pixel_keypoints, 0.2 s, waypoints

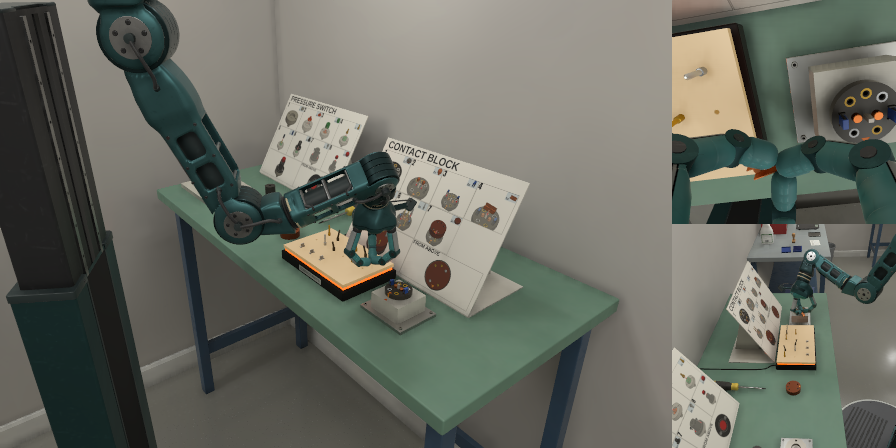R 79 85 1120, 0 90 44, -2 44 -90, 5, tips 0 -14 137, 3 1 135, -13 7 137. Base. Camera 650, -1 -90 -43

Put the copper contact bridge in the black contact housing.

R561497459559572458558579463t500504498i497499498m505497497 B500500500
